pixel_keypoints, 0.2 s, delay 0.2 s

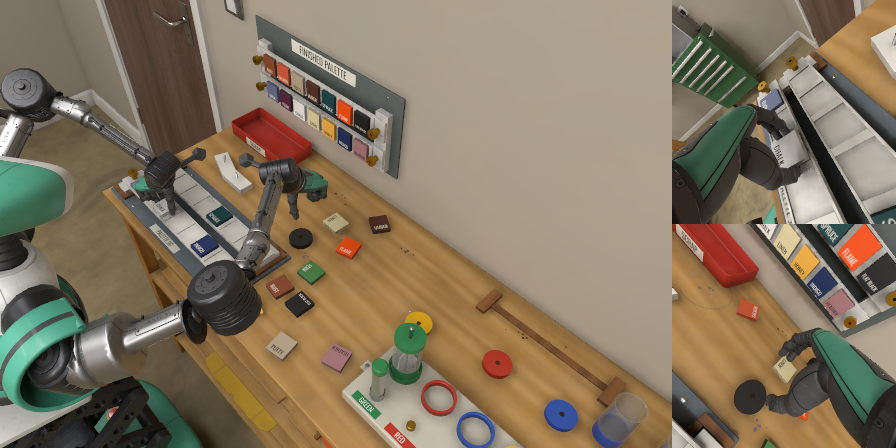R -77 -46 1324, 0 68 73, 50 -64 59, 59, tips 15 10 124, 24 84 126, 7 84 125, -10 41 66, -21 39 60. L -437 -51 1402, 1 68 73, 68 53 -51, 46, tips 15 -16 124, 23 -77 125, 7 -77 125, -10 -43 56, -22 -42 51. Base. Camera 1042, -1 -68 -73

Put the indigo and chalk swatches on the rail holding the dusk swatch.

R465415500460483502475457499t500500500i500500500r500500500l500500500 L318414498338479495321455500t500504500i500492501m499493500r500502506l501502505 B500500500
